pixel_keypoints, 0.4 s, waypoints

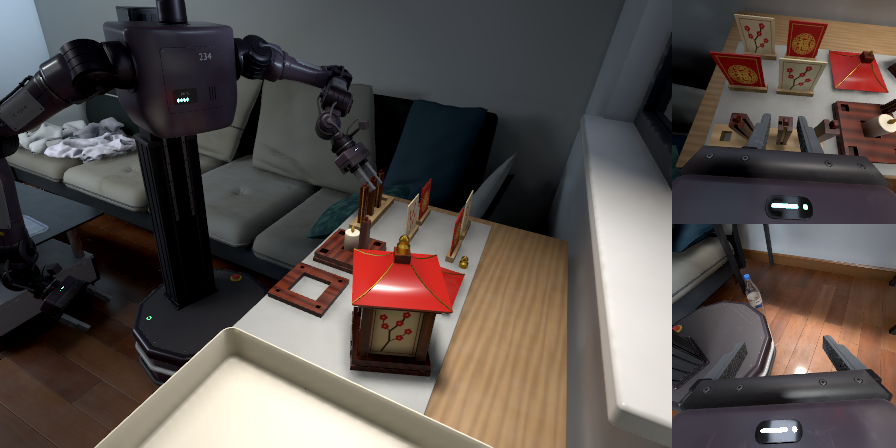R -682 250 1133, 79 54 31, 0 50 -87, 110. L 106 -111 1121, 62 78 5, -47 42 -78, 37. Base. Camera 1338, 5 -87 -50

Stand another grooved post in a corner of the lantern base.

R219599500 L510390500535441513538438487 B500500500
